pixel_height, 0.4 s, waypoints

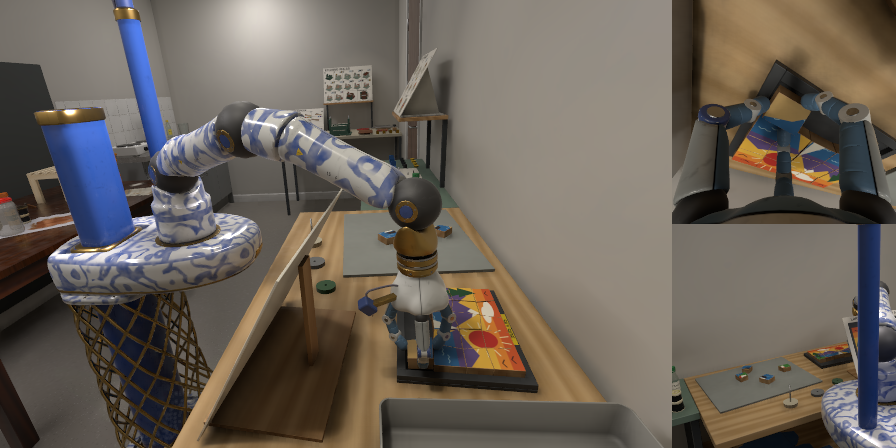R 116 406 475, 6 100 -1, 12 0 99, 42, tips 0 -27 146, 27 15 146, -26 15 146. Base. Camera 448, -2 35 94, 100 6 0

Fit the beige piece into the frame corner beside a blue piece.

R417351037504500485485i499500500m500499500 B500500500
